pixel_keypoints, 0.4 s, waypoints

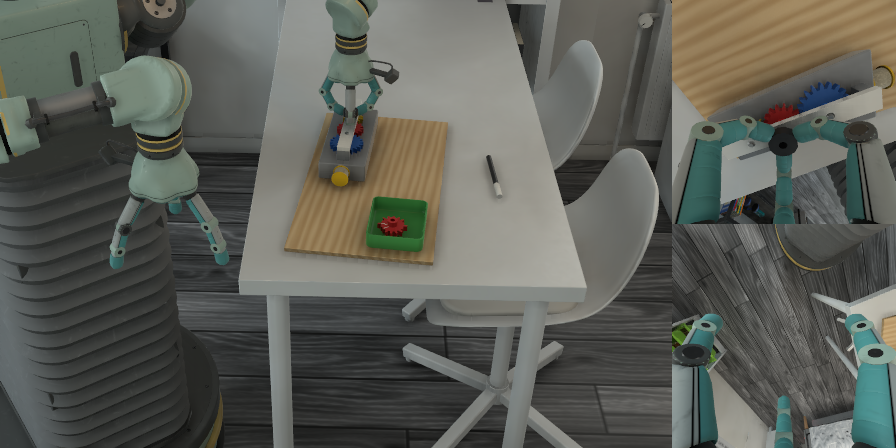R -230 21 1340, -1 81 59, 83 -33 46, 142, tips 0 -82 147, 71 41 147, -71 41 147. L 29 -210 1886, 0 81 59, -2 59 -81, 23, tips 0 19 130, 17 -10 131, -17 -10 131. Camera 1030, 1 -81 -59

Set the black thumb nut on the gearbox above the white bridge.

R327414500 L514259501507343508520339494t500496498i491506494m509504495
